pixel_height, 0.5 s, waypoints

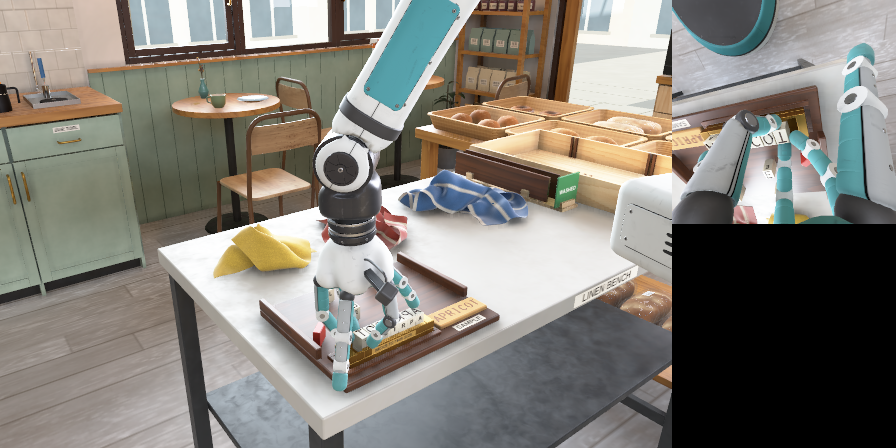R 25 436 654, 6 100 4, -83 3 55, 20, tips 0 -19 147, 101 -32 140, 9 12 146, -11 17 148, -98 -32 140. Base. Camera 489, -1 39 92, 100 2 0

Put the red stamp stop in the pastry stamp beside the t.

R358321070500499500507t500497499i507498494m504505500r498502499l488496490
